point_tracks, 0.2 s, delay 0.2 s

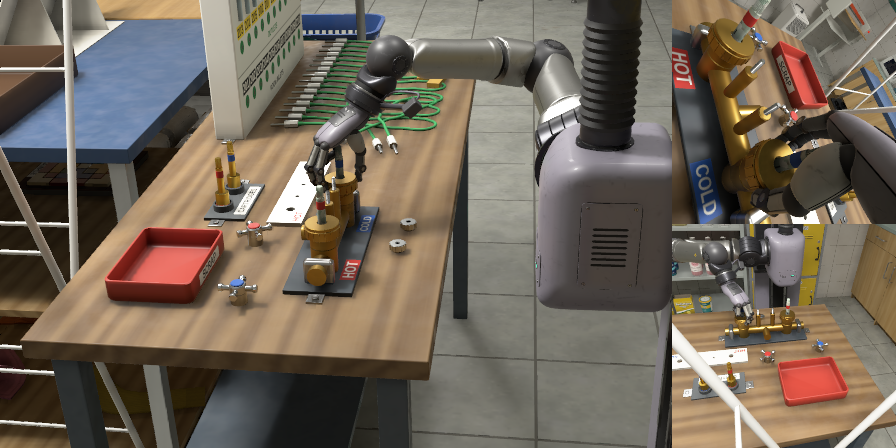R 7 -68 1518, 6 89 45, -93 22 -31, 47, tips 10 9 104, 20 68 105, 5 68 105, -8 36 47. Base. Camera 1495, -6 -89 -44
0: (334.4, 106.3, 1.464)
1: (359.0, 174.7, 1.529)
2: (319.4, 183.6, 1.508)
3: (0.010, 0.009, 0.104)
4: (0.020, 0.068, 0.105)
5: (0.005, 0.068, 0.105)
6: (-0.008, 0.036, 0.047)
base: (0.000, 0.000, 0.000)

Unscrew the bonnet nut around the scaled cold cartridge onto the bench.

0: (335.1, 105.2, 1.464)
1: (356.0, 171.8, 1.537)
2: (322.5, 185.1, 1.498)
3: (0.009, 0.007, 0.104)
4: (0.020, 0.070, 0.105)
5: (0.005, 0.071, 0.105)
